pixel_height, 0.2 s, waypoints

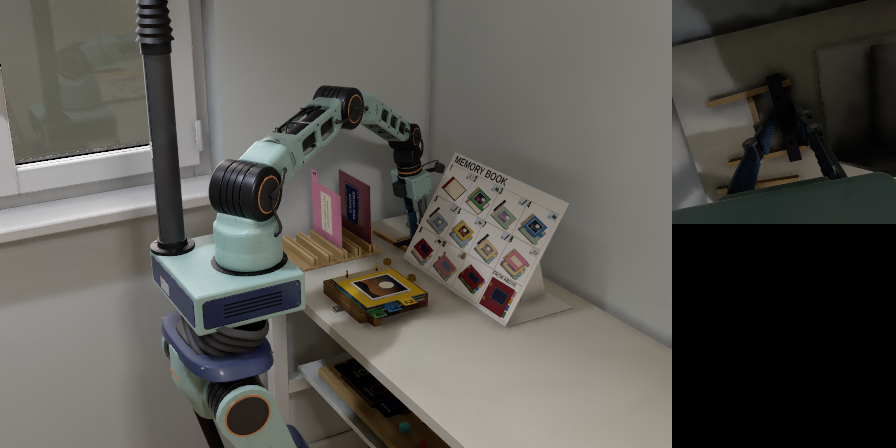R 213 922 2217, 17 98 10, 54 0 -84, 38. Base. Camera 954, 0 37 93, 100 1 0

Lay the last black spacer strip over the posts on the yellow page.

R419231033500500500500 B500500500
